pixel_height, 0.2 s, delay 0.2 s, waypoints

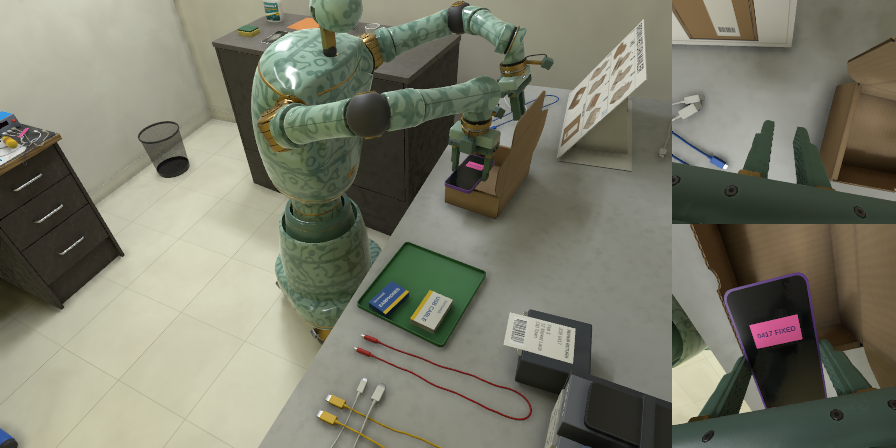R 267 706 957, -2 100 0, 79 1 -62, 71. L 452 685 1183, 21 97 -16, -61 0 -80, 22. Base. Camera 814, -7 66 75, 99 11 0

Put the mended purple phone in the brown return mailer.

R487156105500500499490 L518113129499500499500 B500500500
